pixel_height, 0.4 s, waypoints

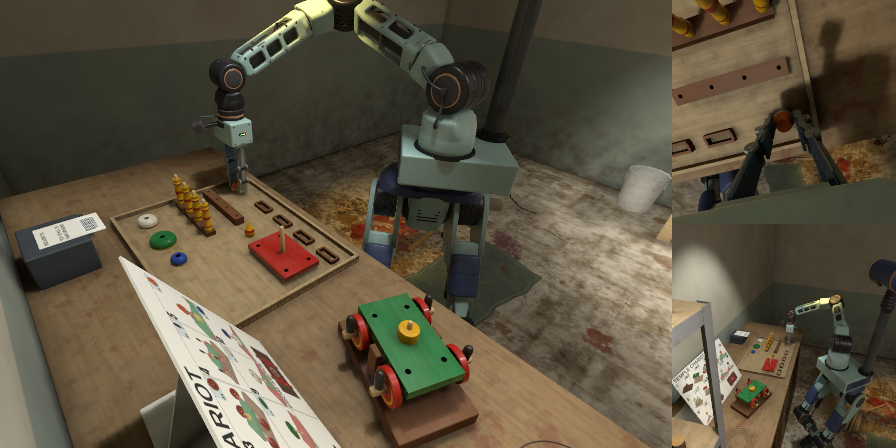R -249 500 918, -1 100 0, -67 -1 74, 34. Base. Camera 535, 3 56 83, 100 -4 0

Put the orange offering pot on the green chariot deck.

R237174063500500500490
